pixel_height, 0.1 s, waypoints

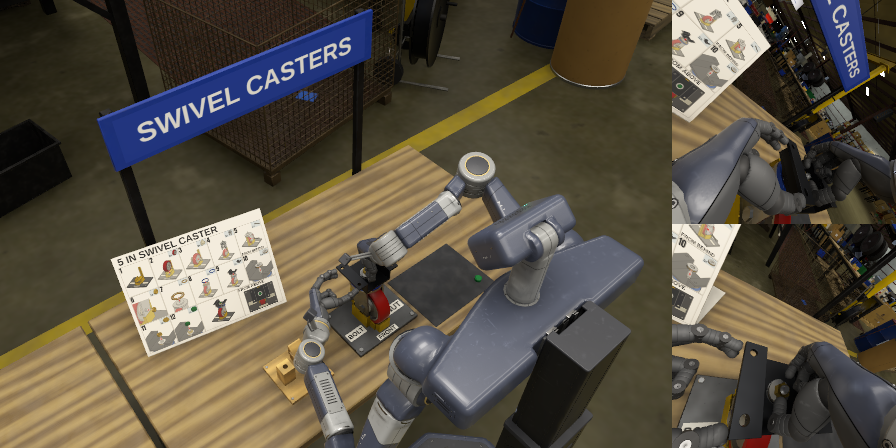R 72 1280 1063, 0 100 0, -27 0 96, 16, tips 18 25 106, 17 69 108, 7 43 74, -10 41 67, -21 39 60. L 8 1267 1009, 76 0 64, 64 -10 -76, 70, tips 15 -4 124, 24 -89 126, 7 -89 125, -10 -40 66, -21 -39 59. Base. Camera 1472, -1 72 70, 100 1 0

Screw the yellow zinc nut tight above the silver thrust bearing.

R366269192499461501501t500501500i500500501m500500500r500499499l500500499 L342282204500499501501t500500500i500501500m500500500r500499500l500500500 B500500500
